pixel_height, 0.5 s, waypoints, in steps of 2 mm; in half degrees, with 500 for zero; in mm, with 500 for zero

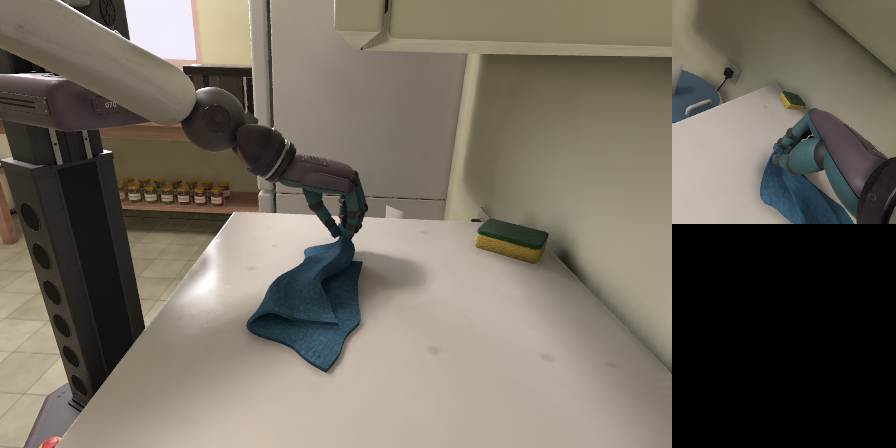R 18 241 558, 29 95 12, 94 -31 16, 3, tips 16 34 126, 23 50 126, 4 53 127, -12 47 122, -28 49 109. Camera 1135, 1 39 92, 100 -3 0

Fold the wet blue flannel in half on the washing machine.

R341234440505480497497t500523492i498490496m501493497r500500500l500501500
